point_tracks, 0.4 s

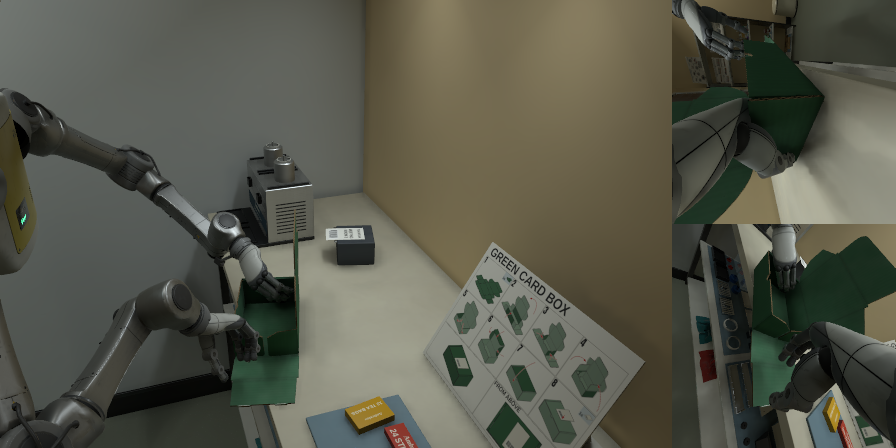R -211 288 1151, 24 92 31, 49 -39 78, 52, tips 13 17 134, 25 85 136, 7 85 135, -11 86 132. L -138 182 1473, 77 53 36, -12 -43 90, 9, tips 17 -39 133, 23 -61 132, 6 -68 135, -12 -70 132. Base. Camera 1651, -1 -90 -43
0: (213.7, 312.5, 1.114)
1: (220.4, 374.1, 1.123)
2: (242.6, 353.6, 1.179)
3: (0.013, 0.017, 0.134)
4: (0.025, 0.085, 0.136)
5: (0.007, 0.085, 0.135)
6: (-0.011, 0.086, 0.132)
10: (244.7, 269.5, 1.430)
11: (282.2, 289.6, 1.486)
12: (282.6, 295.6, 1.460)
13: (0.017, -0.039, 0.133)
14: (0.023, -0.061, 0.132)
15: (0.006, -0.068, 0.135)
16: (-0.012, -0.070, 0.132)
base: (0.000, 0.000, 0.000)

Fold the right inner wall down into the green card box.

0: (213.4, 312.8, 1.114)
1: (220.3, 374.4, 1.123)
2: (242.4, 353.7, 1.180)
3: (0.013, 0.016, 0.134)
4: (0.025, 0.085, 0.135)
5: (0.007, 0.085, 0.136)
6: (-0.012, 0.087, 0.131)
10: (244.5, 269.5, 1.430)
11: (282.0, 288.8, 1.489)
12: (282.5, 296.3, 1.457)
13: (0.016, -0.035, 0.132)
14: (0.023, -0.067, 0.134)
15: (0.006, -0.069, 0.135)
16: (-0.012, -0.071, 0.132)
